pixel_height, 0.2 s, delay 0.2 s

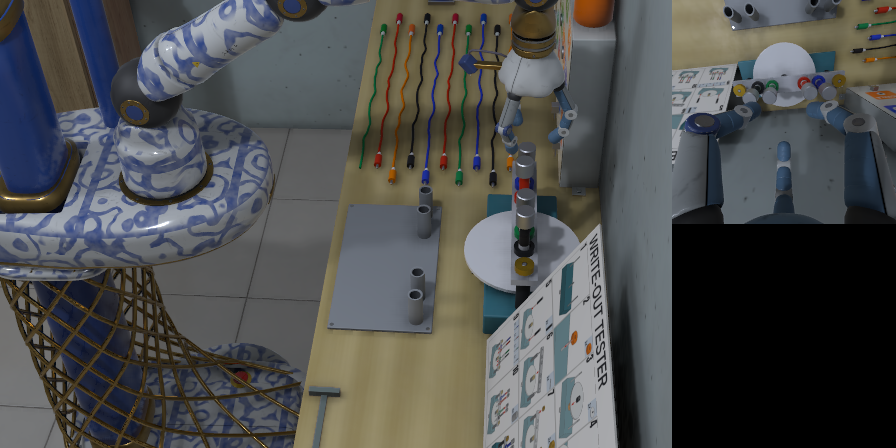R 211 1002 1249, 0 100 0, 68 0 73, 59, tips 0 -38 147, 32 19 147, -33 19 147. Base. Camera 1302, -5 68 73, 100 7 0

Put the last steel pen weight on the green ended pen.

R527120313500489500499t500500500i500500500m500500500
